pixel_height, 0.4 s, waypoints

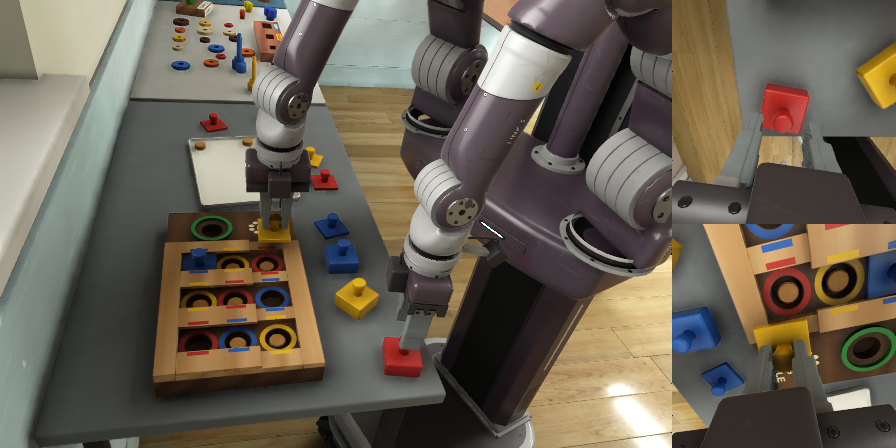R -41 507 673, -1 100 7, -99 0 -17, 20. L 165 525 478, 0 100 0, -1 0 100, 40. Base. Camera 603, 7 60 80, 99 -12 0

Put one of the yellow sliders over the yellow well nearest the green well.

R269240083500497501490 L408326078500500500500 B500500500
